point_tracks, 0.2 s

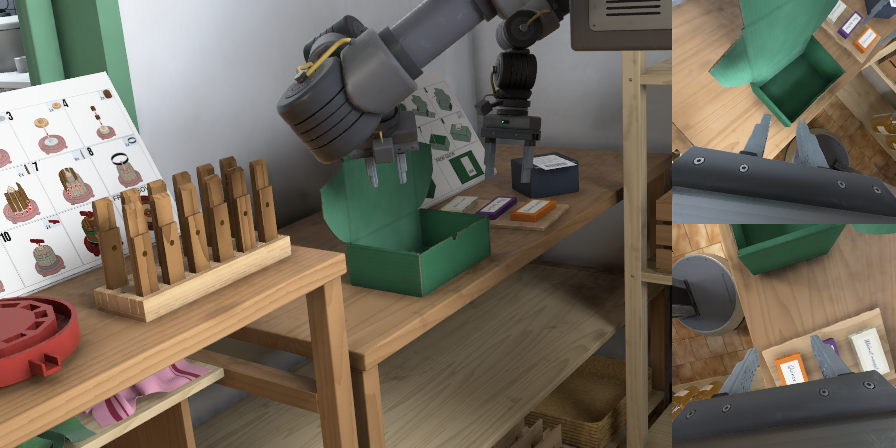R 346 -99 1901, -5 99 12, -77 -12 63, 72. L 86 -79 1557, 15 64 75, 99 -13 -8, 36. Base. Camera 1331, -10 -95 -28
0: (510.9, 114.5, 1.886)
1: (526.7, 176.1, 1.873)
2: (486.6, 172.2, 1.930)
10: (378.8, 123.2, 1.466)
11: (403.7, 173.2, 1.555)
12: (370.3, 177.7, 1.559)
base: (0.000, 0.000, 0.000)

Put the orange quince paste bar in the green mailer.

0: (516.3, 113.8, 1.906)
1: (535.1, 174.1, 1.895)
2: (493.1, 171.8, 1.946)
10: (378.9, 123.2, 1.467)
11: (403.7, 173.2, 1.555)
12: (370.3, 177.8, 1.559)
